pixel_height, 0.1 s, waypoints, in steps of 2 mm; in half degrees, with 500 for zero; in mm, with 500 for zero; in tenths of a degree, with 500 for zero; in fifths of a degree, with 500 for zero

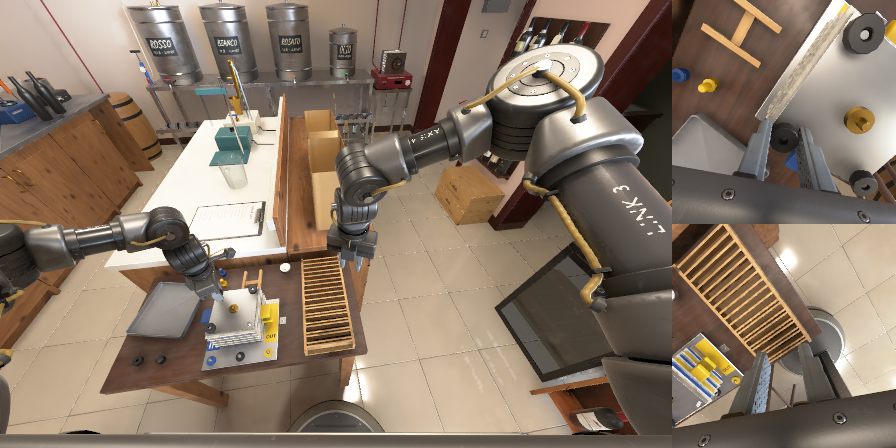R 37 496 334, 0 100 0, 97 0 -26, 30. L -365 647 330, 0 100 0, 48 0 -87, 26. Base. Head 0 46. Camera 1617, 0 72 70, 100 0 0

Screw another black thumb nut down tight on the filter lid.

R349263561500501500500 L217292485500592500474 E496500
